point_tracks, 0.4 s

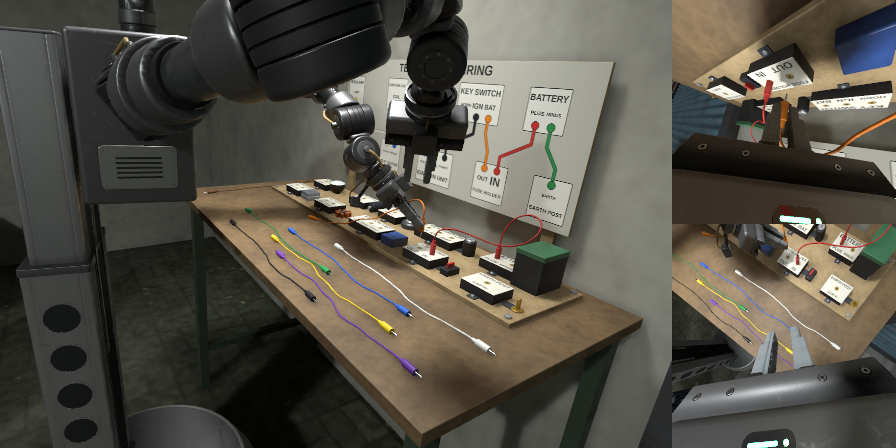R 132 -82 687, 3 63 78, 98 12 -13, 20. L 194 -5 1008, 65 75 10, 22 -31 93, 11. Base. Camera 415, 6 -94 -33
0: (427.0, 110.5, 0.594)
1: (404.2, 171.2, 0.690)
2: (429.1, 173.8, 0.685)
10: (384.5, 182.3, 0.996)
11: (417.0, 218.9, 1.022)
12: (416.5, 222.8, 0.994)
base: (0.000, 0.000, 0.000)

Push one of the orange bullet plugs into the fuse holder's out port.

0: (426.5, 110.0, 0.595)
1: (403.8, 170.8, 0.691)
2: (428.6, 173.3, 0.685)
10: (383.9, 189.2, 1.003)
11: (416.2, 226.1, 1.023)
12: (415.9, 228.7, 1.005)
